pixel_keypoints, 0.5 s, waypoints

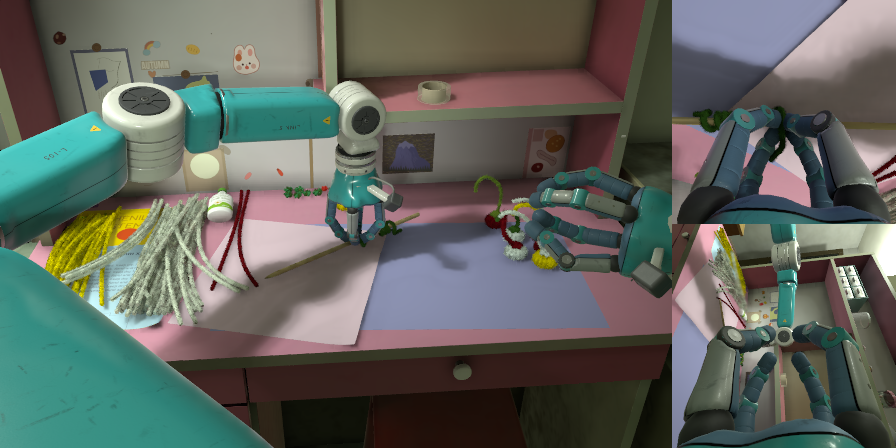R 203 -14 632, -87 -24 43, 37 -90 24, 26, tips 0 -20 124, 20 0 123, 0 20 123, -20 0 123. L 31 21 1019, 2 84 55, -15 54 -83, 1, tips 0 5 120, 9 0 120, 0 -9 120, -11 0 121. Camera 582, -2 -85 -52

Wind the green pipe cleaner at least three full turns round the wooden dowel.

R840524500698513499713443501t500501499i500500500m500500499r500500500 L521429508520535506521526502t500480485i474500478m500528477r528500477
